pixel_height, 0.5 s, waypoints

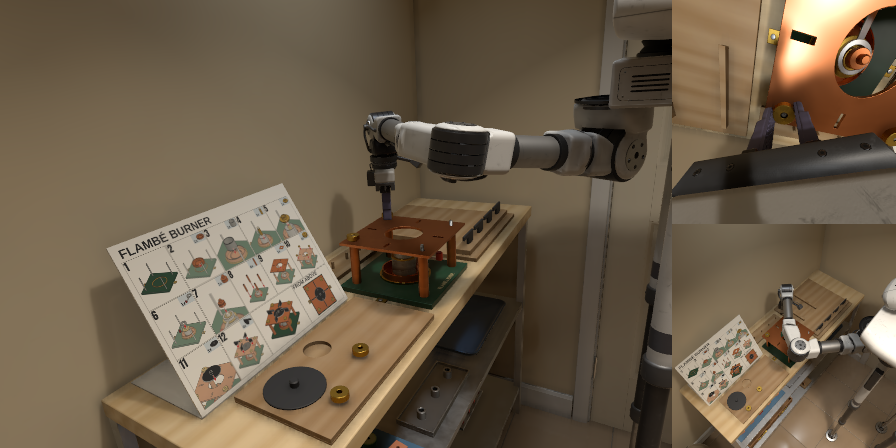R 100 347 1112, 0 100 0, -12 0 -99, 28. Base. Camera 482, -3 31 95, 100 10 0

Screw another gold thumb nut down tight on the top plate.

R386212135500631500493 B499500500
